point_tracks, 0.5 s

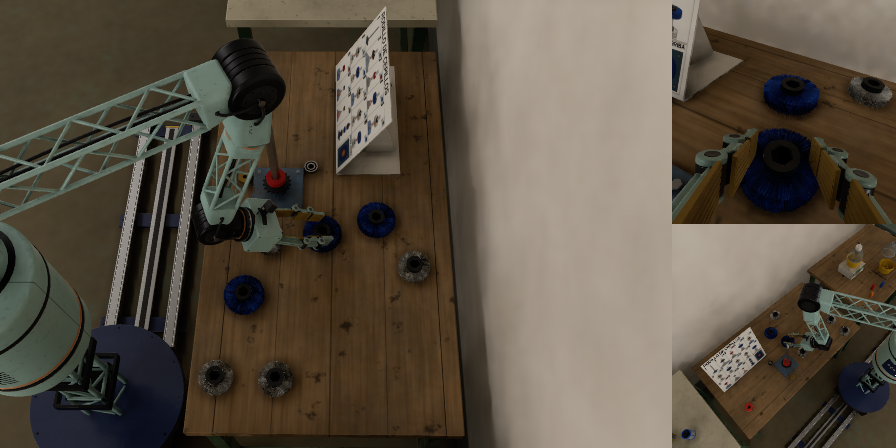R -47 12 1877, 78 5 63, 31 83 -45, 67. Base. Camera 1712, -1 -47 -88
0: (282.7, 225.6, 1.802)
1: (313.5, 214.6, 1.897)
2: (323.0, 240.6, 1.857)
base: (0.000, 0.000, 0.000)

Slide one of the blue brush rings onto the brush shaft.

0: (282.5, 225.7, 1.802)
1: (315.1, 219.3, 1.890)
2: (321.1, 235.8, 1.865)
